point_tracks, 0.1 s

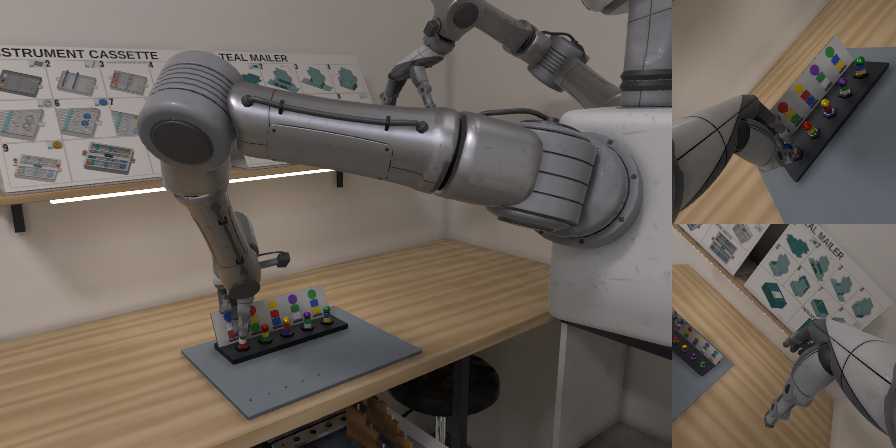R 151 -229 1160, 3 97 23, -73 -14 67, 104, tips 9 -10 133, 25 112 135, 7 113 135, -11 113 131. L -181 202 1059, 2 98 21, 26 20 -94, 6, tips 17 -39 134, 26 -61 135, 7 -62 135, -11 -46 60. Base. Camera 497, -2 -97 -23
0: (406.6, 55.7, 1.133)
1: (431.0, 115.1, 1.119)
2: (383.3, 114.7, 1.202)
3: (0.009, -0.010, 0.133)
4: (0.025, 0.112, 0.135)
5: (0.007, 0.113, 0.135)
6: (-0.011, 0.113, 0.131)
10: (237.6, 268.2, 1.034)
11: (241.7, 330.4, 1.047)
12: (240.4, 325.3, 1.072)
13: (0.017, -0.039, 0.134)
14: (0.026, -0.061, 0.135)
15: (0.007, -0.062, 0.135)
16: (-0.011, -0.046, 0.060)
base: (0.000, 0.000, 0.000)

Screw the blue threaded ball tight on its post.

0: (406.6, 55.9, 1.134)
1: (431.0, 115.1, 1.119)
2: (383.3, 114.8, 1.202)
10: (236.5, 268.8, 1.033)
11: (238.6, 330.2, 1.051)
12: (242.6, 326.0, 1.070)
13: (0.017, -0.048, 0.131)
14: (0.025, -0.057, 0.134)
15: (0.007, -0.058, 0.134)
